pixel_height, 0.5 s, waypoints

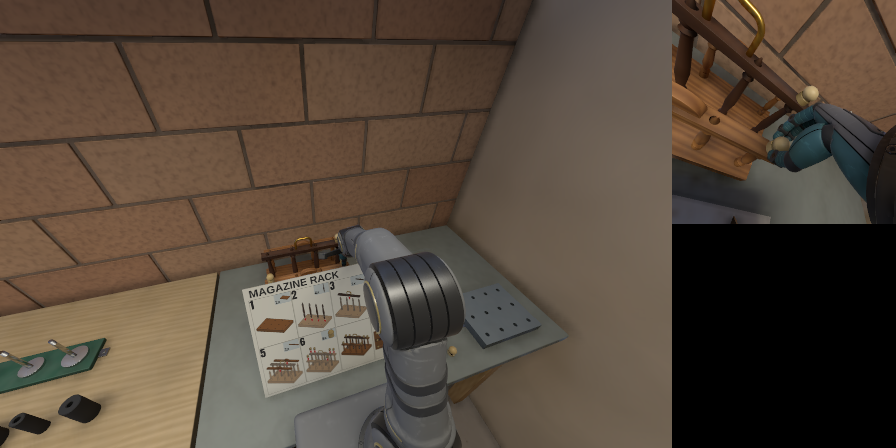R 26 557 519, 0 100 0, -3 0 100, 13, tips 13 25 104, 20 51 105, 6 52 105. Base. Camera 719, 0 61 79, 100 0 0

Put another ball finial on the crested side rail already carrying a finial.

R342261157500500500487t501508498i500497500m500495498
